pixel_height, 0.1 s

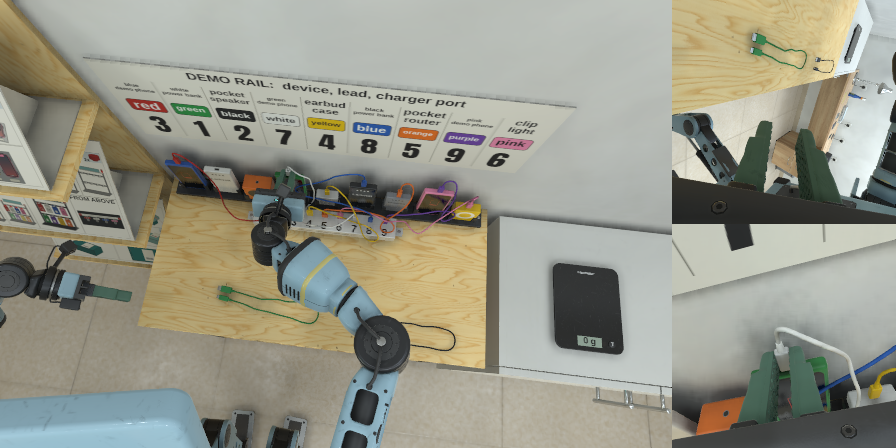R -116 942 415, 11 41 90, 99 0 -12, 11. L -463 948 133, 86 51 -11, 50 -86 -6, 22. Base. Camera 1123, 0 95 30, 100 0 0

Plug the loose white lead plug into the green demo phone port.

R287175181499500500489 L124295175 B500500500
